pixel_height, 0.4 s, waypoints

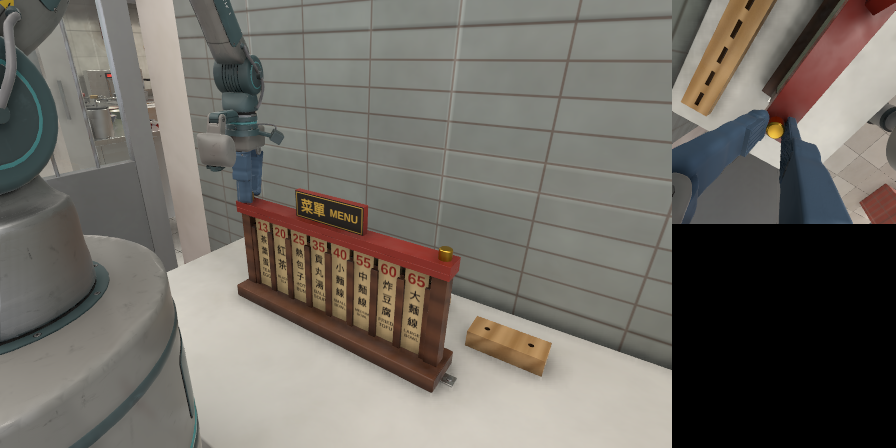R -198 286 803, -3 100 -4, -28 -5 -96, 20. Base. Camera 534, 0 40 92, 100 0 0

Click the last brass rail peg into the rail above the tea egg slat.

R245195250500501500517 B500500500
